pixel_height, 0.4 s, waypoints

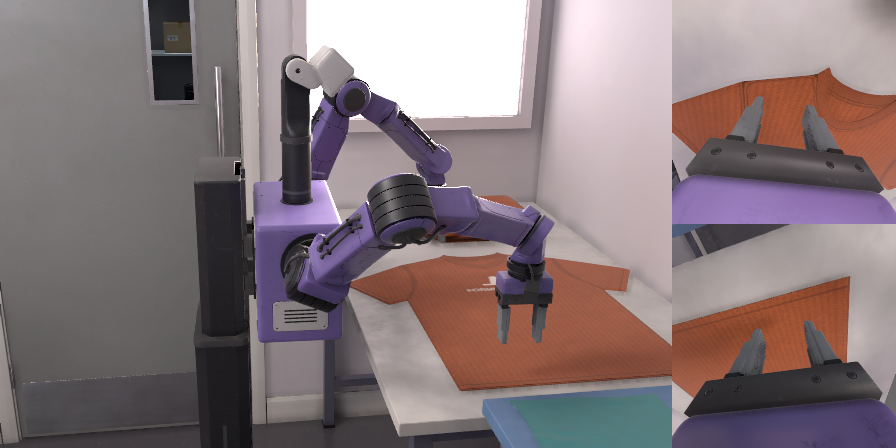R 353 651 1305, 0 100 0, -100 0 -7, 55. L 254 669 1903, 0 100 0, 97 0 22, 55. Base. Camera 744, 0 31 95, 100 -1 0

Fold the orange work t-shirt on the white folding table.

R515363038500491500496 L429251037501509500496 B500500500
